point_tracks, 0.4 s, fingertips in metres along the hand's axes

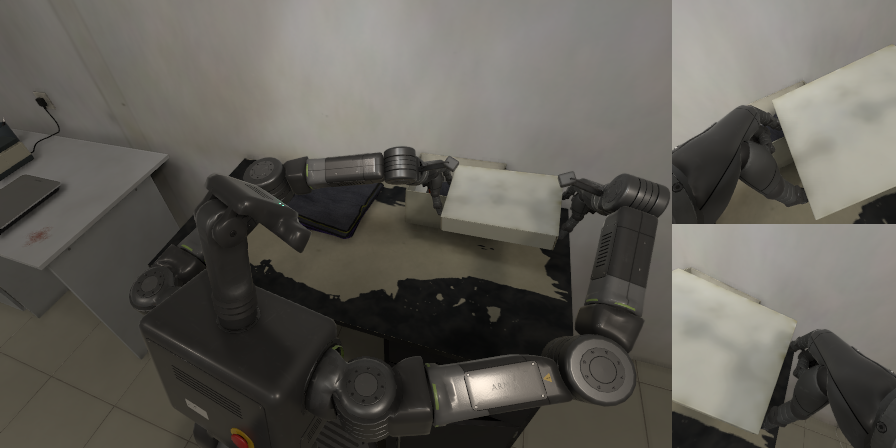R 517 -21 865, -9 55 83, 39 -75 53, 70, tips 13 -9 122, 15 107 123, 7 44 74, -10 40 66, -21 39 59. L 280 -75 975, 47 66 59, -38 75 -53, 64, tips 15 8 123, 16 -99 126, 6 -43 74, -10 -40 66, -22 -39 60. Base. Camera 870, -10 -71 -70
0: (596.9, 180.0, 0.765)
1: (560.4, 228.6, 0.841)
2: (563.3, 199.6, 0.889)
3 thumb: (0.013, -0.009, 0.122)
4 index: (0.015, 0.107, 0.123)
5 middle: (0.007, 0.044, 0.074)
6 ring: (-0.010, 0.040, 0.066)
7 little: (-0.021, 0.039, 0.059)
10: (429.0, 158.3, 0.903)
11: (440.0, 205.6, 0.952)
12: (447.5, 182.3, 0.997)
13 thumb: (0.015, 0.008, 0.123)
14 index: (0.016, -0.099, 0.126)
15 middle: (0.006, -0.043, 0.074)
16 ring: (-0.010, -0.040, 0.066)
17 little: (-0.022, -0.039, 0.060)
base: (0.000, 0.000, 0.000)

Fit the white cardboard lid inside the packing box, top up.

0: (595.5, 179.4, 0.766)
1: (559.1, 228.0, 0.842)
2: (562.1, 199.1, 0.890)
3 thumb: (0.018, -0.008, 0.123)
4 index: (0.017, 0.111, 0.120)
5 middle: (0.007, 0.044, 0.073)
6 ring: (-0.010, 0.041, 0.066)
10: (429.7, 158.7, 0.901)
11: (440.8, 206.0, 0.950)
12: (448.5, 182.7, 0.994)
13 thumb: (0.019, 0.008, 0.123)
14 index: (0.018, -0.098, 0.126)
17 little: (-0.021, -0.039, 0.059)
base: (0.011, 0.011, 0.004)
